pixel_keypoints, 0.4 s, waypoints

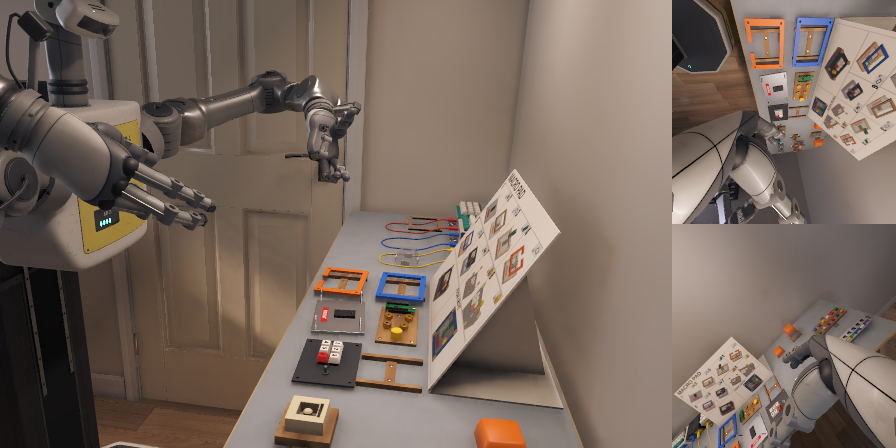R -187 -50 626, 53 19 83, 62 58 -53, 104, tips 9 -10 133, 26 112 135, 7 113 135, -11 43 72. L 22 -151 1032, 38 12 -92, 22 -98 -3, 104, tips 9 10 133, 26 -112 135, 6 -113 135, -11 -43 72. Base. Camera 481, 2 -95 -30

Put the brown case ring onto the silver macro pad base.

R243387500t500500500i500500500r499500499 L493402572479418567506480627t500500500m500500500r500500501 B500500500
